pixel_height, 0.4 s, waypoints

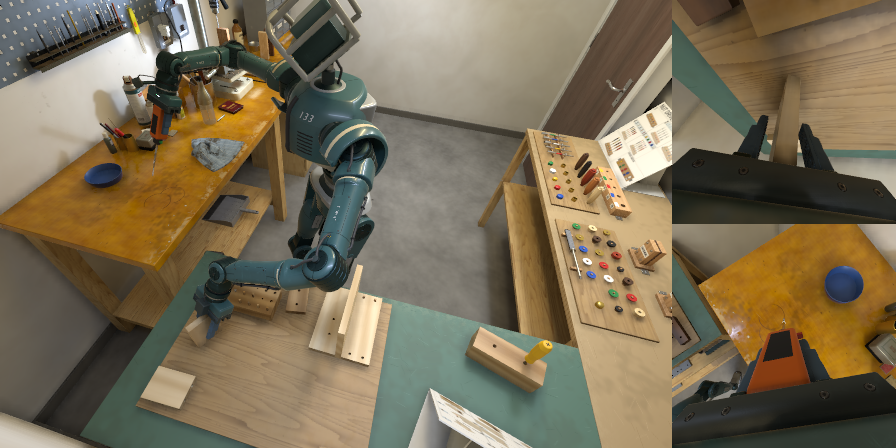R -561 633 988, -33 89 -31, -79 -8 60, 42. L -325 909 411, -34 86 -37, 74 0 -67, 44. Base. Camera 978, 4 74 67, 100 -5 0

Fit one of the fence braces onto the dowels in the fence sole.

R159126346500500500490 L203330057500500500500 B500500500
